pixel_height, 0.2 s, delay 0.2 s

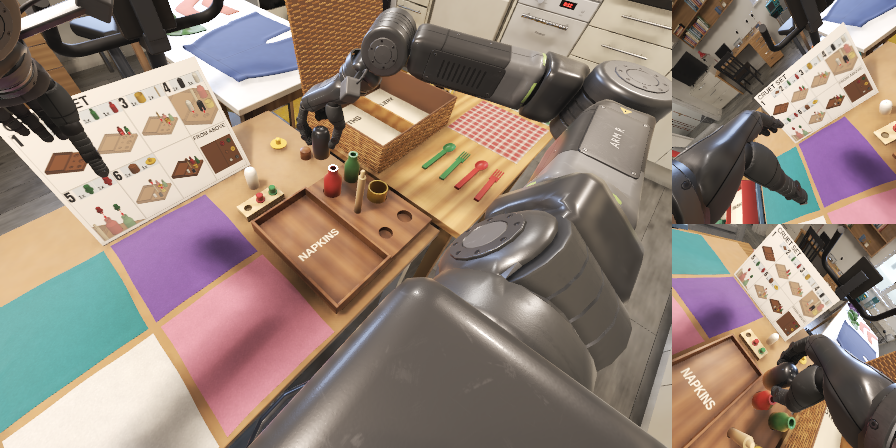R -18 376 492, 1 100 0, -92 0 40, 30, tips 15 26 124, 24 70 125, 7 70 125, -10 43 56, -22 42 51. L -338 267 322, 0 100 -1, 72 -1 -70, 96, tips 15 12 123, 21 -106 124, 4 -106 125, -13 -107 122, -28 -104 102. Base. Head -46 52. Camera 611, 2 80 60, 100 -3 0

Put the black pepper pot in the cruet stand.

R361143238499491500486t502517495i499491498m500492498r500500500l500500500 L081146344 B500500500
